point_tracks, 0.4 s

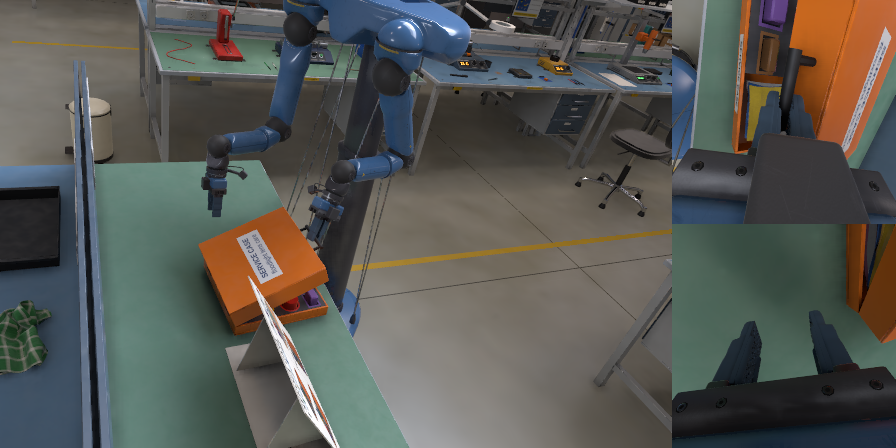R -412 -47 1807, -15 91 38, 43 40 -81, 50. L -69 42 1675, -41 91 11, -71 -24 -67, 12. Base. Camera 1978, 18 -81 -56
0: (215.6, 175.5, 1.761)
1: (210.8, 205.2, 1.835)
2: (215.9, 213.1, 1.778)
10: (328.6, 201.5, 1.662)
11: (309.3, 235.2, 1.665)
12: (316.7, 237.4, 1.686)
base: (0.000, 0.000, 0.000)

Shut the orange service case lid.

0: (215.6, 175.6, 1.761)
1: (210.8, 205.2, 1.835)
2: (215.8, 213.2, 1.778)
10: (330.9, 213.4, 1.706)
11: (313.0, 246.7, 1.703)
12: (319.7, 248.8, 1.723)
